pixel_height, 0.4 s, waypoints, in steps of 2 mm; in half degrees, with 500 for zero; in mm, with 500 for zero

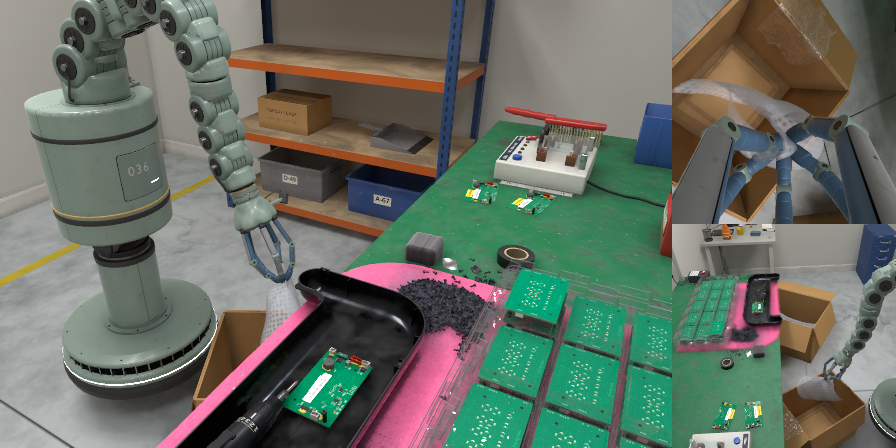R -130 665 1005, 34 92 -20, -21 -13 -97, 0, tips 0 -6 191, 12 -4 192, 4 6 191, -1 1 191, -10 -3 192. Camera 1241, 0 46 89, 100 0 0

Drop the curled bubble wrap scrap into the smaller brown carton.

R281309242499499499571t500538478i448517465m469458465r529460465l550516467
